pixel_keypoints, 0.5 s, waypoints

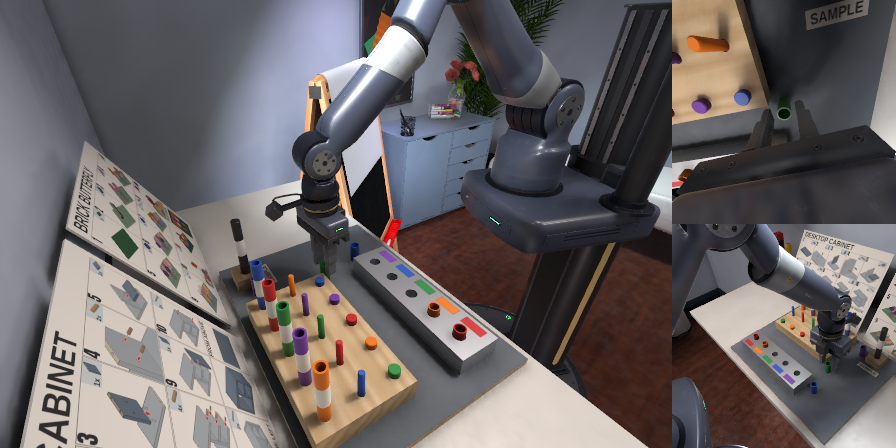R -23 77 676, 4 85 52, -58 -41 71, 33. Base. Camera 471, -3 -85 -52

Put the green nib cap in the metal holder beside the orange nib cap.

R484480502491561519486554485 B500500500
